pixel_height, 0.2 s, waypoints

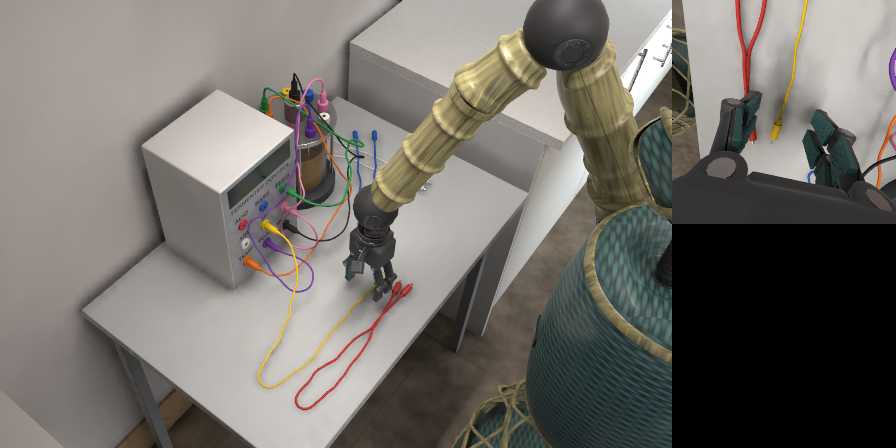R 93 1231 887, -1 100 -1, -73 0 69, 66. Base. Camera 1283, 1 76 65, 100 -2 0

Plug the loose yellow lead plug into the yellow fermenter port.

R369277054501500499500 B500500500
